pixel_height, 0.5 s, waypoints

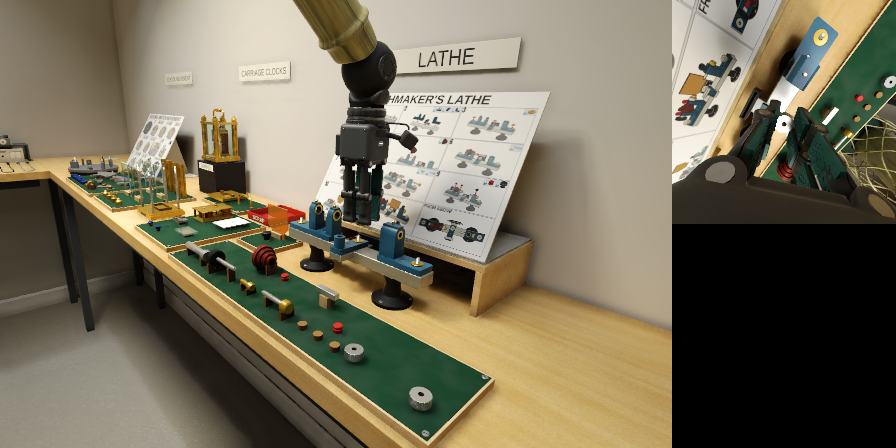R 50 169 645, 0 100 -1, -52 -1 -85, 20. Base. Camera 305, 1 29 96, 100 -3 0

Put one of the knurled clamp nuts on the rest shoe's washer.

R359219111501497500480 B500500500
